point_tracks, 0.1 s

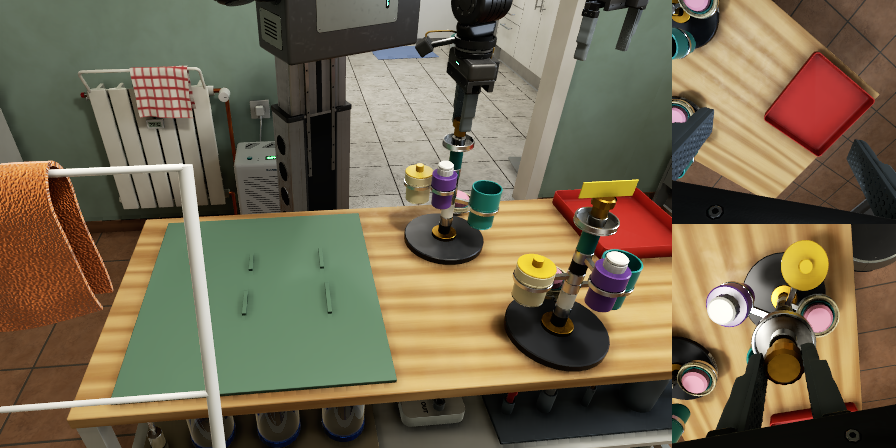R 235 -192 898, 0 81 58, -12 -58 81, 29. L 493 -325 893, 0 81 58, 87 -29 40, 110. Base. Camera 647, 0 -81 -58
0: (471.7, 54.1, 0.828)
1: (465.6, 125.1, 0.878)
2: (456.8, 114.5, 0.918)
10: (624.3, -25.1, 0.823)
11: (623.8, 42.3, 0.919)
12: (578.5, 52.3, 0.866)
base: (0.000, 0.000, 0.000)

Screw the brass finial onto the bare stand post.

0: (471.8, 54.8, 0.829)
1: (460.0, 122.3, 0.891)
2: (462.2, 118.3, 0.906)
10: (624.4, -24.8, 0.823)
11: (623.8, 42.5, 0.919)
12: (578.5, 52.6, 0.866)
